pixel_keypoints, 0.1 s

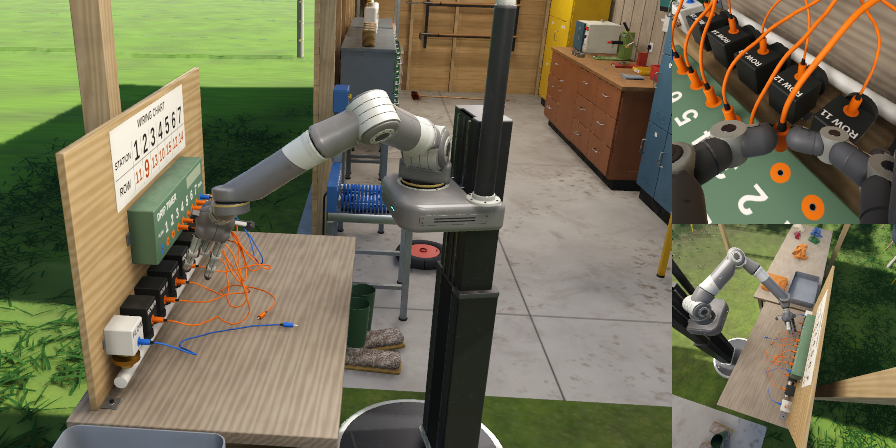R -366 33 1846, -41 33 85, -7 92 -39, 6, tips 0 -17 158, 30 107 171, 0 12 161, -30 94 177. Base. Camera 1005, 3 -93 -38

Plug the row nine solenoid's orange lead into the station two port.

R371494498362511498360520500t500512493i500500500m500483490r500500500 B500500500
